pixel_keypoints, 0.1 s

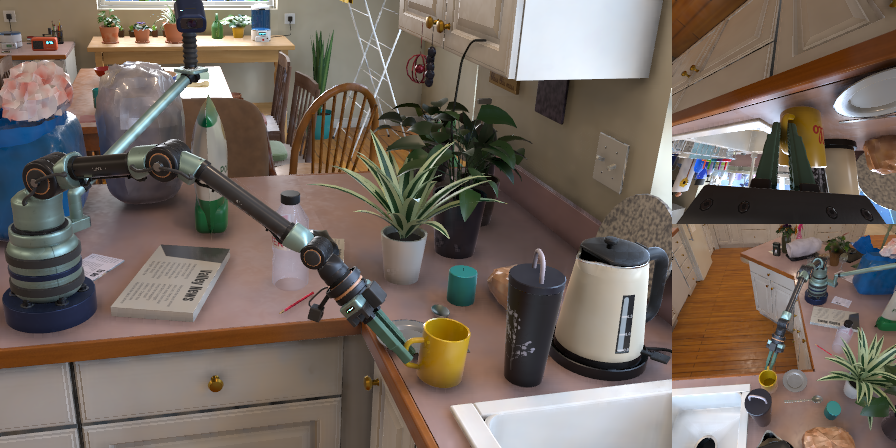R 121 223 1263, 66 75 7, 32 -37 87, 10. Camera 743, 2 -92 -38

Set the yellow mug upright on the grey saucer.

R523616500564705495570683507
